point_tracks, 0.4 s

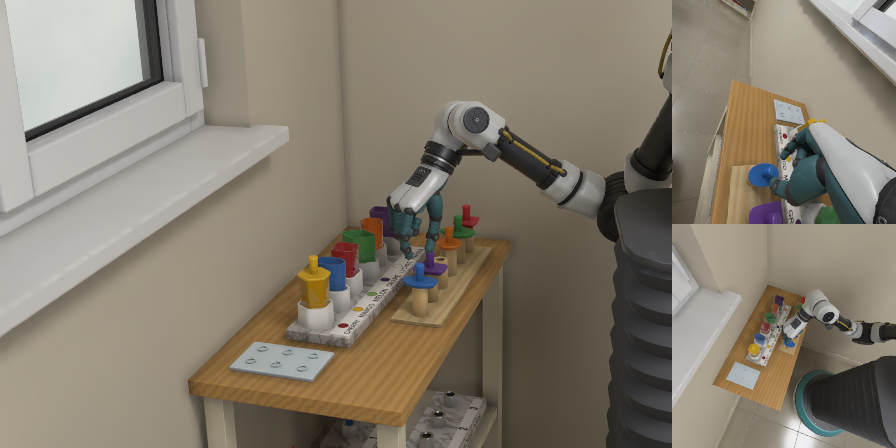R 140 41 1852, 4 94 34, -80 24 -56, 17, tips 15 25 125, 16 69 125, 6 43 74, -10 40 66, -22 39 60. Base. Camera 809, -5 -94 -34
0: (416.8, 179.6, 1.812)
1: (426.0, 244.7, 1.862)
2: (409.7, 250.1, 1.842)
3: (0.015, 0.025, 0.125)
4: (0.016, 0.069, 0.125)
5: (0.006, 0.043, 0.074)
6: (-0.010, 0.040, 0.066)
7: (-0.022, 0.039, 0.060)
base: (0.000, 0.000, 0.000)

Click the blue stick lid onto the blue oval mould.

0: (416.7, 200.4, 1.823)
1: (426.4, 264.2, 1.874)
2: (410.3, 269.9, 1.854)
3: (0.016, 0.024, 0.125)
5: (0.006, 0.044, 0.074)
6: (-0.010, 0.040, 0.065)
7: (-0.021, 0.039, 0.059)
